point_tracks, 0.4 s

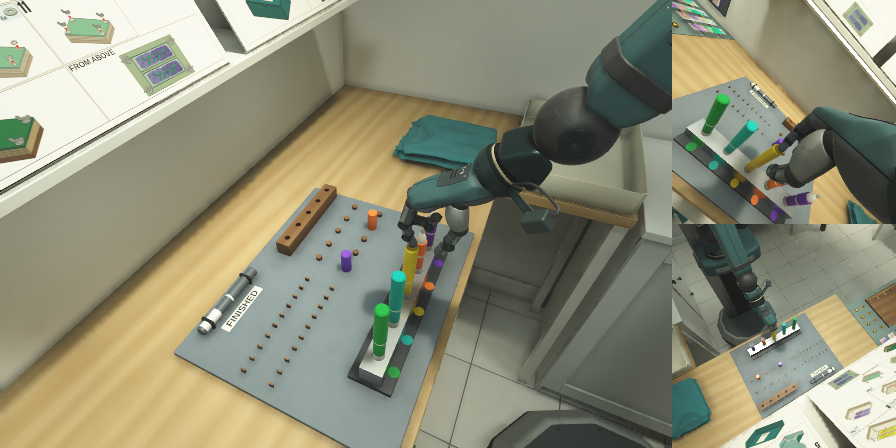R 129 29 554, -1 72 69, -91 -29 29, 13, tips 15 27 124, 15 66 125, 7 43 72. Camera 1383, -4 -73 -68
0: (441.3, 175.5, 0.471)
1: (436.4, 246.7, 0.549)
2: (413.7, 239.7, 0.559)
3: (0.015, 0.027, 0.124)
4: (0.015, 0.066, 0.125)
5: (0.007, 0.043, 0.072)

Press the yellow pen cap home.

0: (440.7, 176.5, 0.473)
1: (438.0, 247.4, 0.550)
2: (414.2, 240.5, 0.561)
3: (0.015, 0.026, 0.124)
4: (0.015, 0.069, 0.125)
5: (0.007, 0.043, 0.075)
